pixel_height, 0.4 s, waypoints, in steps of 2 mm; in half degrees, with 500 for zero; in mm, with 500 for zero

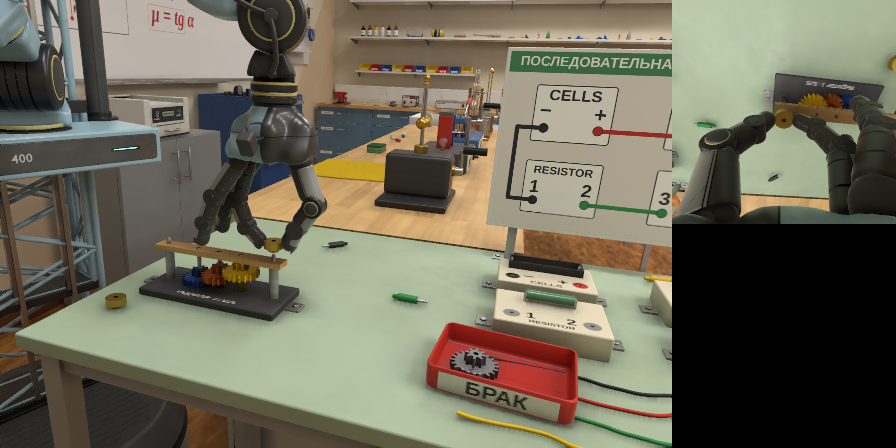R -79 220 659, -1 100 0, -96 -1 28, 22, tips 0 -24 176, 30 94 177, 0 21 178, -30 95 176. Camera 1148, 1 29 96, 100 -3 0

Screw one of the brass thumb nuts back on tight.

R273237461500500500485t500509497i500500500m500486495
